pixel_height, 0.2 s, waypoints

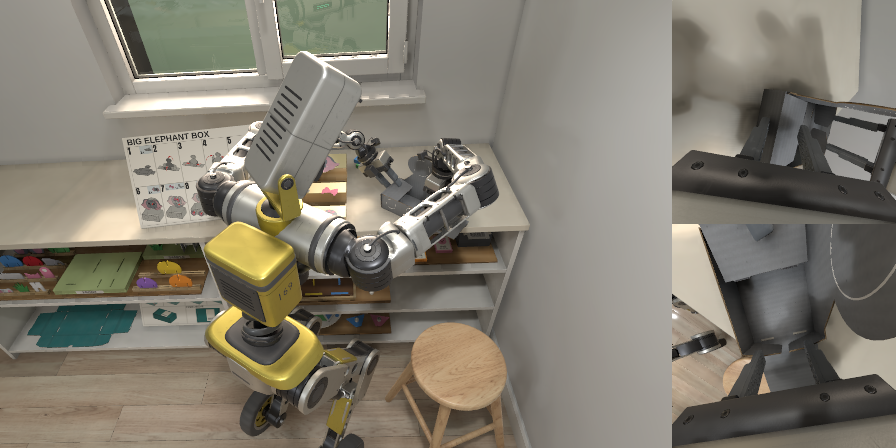R 263 857 1036, -11 99 9, 63 -1 78, 54. L 147 858 1139, 62 77 -17, 61 -61 -50, 40. Base. Camera 923, -4 67 74, 100 5 0

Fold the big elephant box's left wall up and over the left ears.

R431202060499500500501 L395188040536491517499 B500500500
